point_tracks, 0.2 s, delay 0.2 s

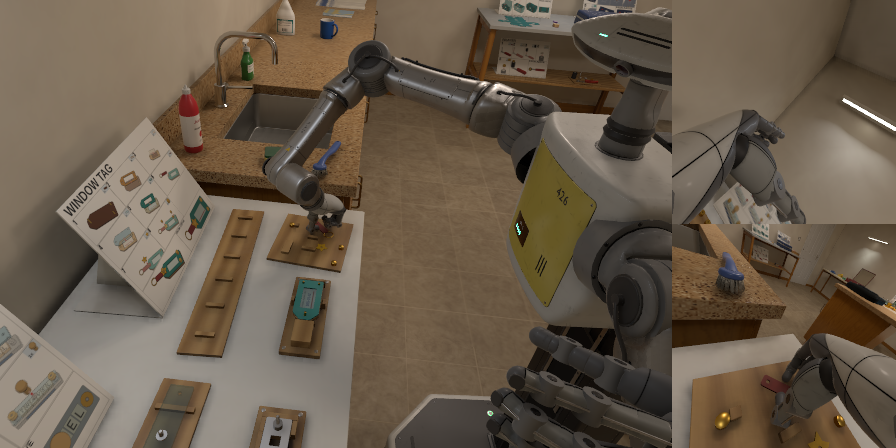R -39 10 1249, -16 70 69, 82 -29 49, 8, tips 17 33 123, 18 68 124, 7 47 80, -11 43 72. L 151 101 340, -79 -43 44, 53 -12 84, 104, tips 9 10 133, 25 -112 135, 7 -113 135, -11 -113 131. Base. Camera 765, 6 -80 -59
0: (327.4, 194.1, 1.166)
1: (316.5, 228.2, 1.242)
2: (324.9, 225.2, 1.256)
3: (0.017, 0.033, 0.123)
4: (0.018, 0.068, 0.124)
5: (0.007, 0.047, 0.080)
6: (-0.011, 0.043, 0.072)
10: (723.8, 463.7, 0.288)
11: (548.2, 331.1, 0.392)
12: (521.7, 393.9, 0.288)
13: (0.009, 0.010, 0.133)
14: (0.025, -0.112, 0.135)
15: (0.007, -0.113, 0.135)
16: (-0.011, -0.113, 0.131)
base: (0.000, 0.000, 0.000)

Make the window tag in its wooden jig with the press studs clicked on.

0: (327.3, 194.0, 1.166)
1: (317.6, 227.7, 1.244)
2: (323.7, 225.5, 1.254)
3: (0.017, 0.038, 0.123)
4: (0.019, 0.062, 0.124)
5: (0.007, 0.047, 0.081)
10: (723.3, 463.5, 0.288)
11: (547.8, 331.0, 0.392)
12: (521.2, 393.8, 0.288)
